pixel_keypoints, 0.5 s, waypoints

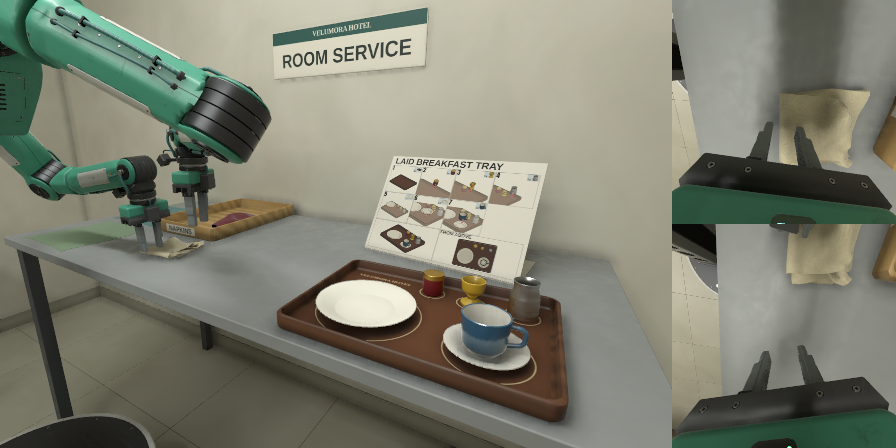R -343 -13 871, 0 97 25, 18 -24 95, 39. L -512 58 971, 3 96 29, 57 -26 78, 32. Base. Camera 335, 0 -97 -25

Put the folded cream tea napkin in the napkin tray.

R358419500 L309479504326537504308545504 B500500500
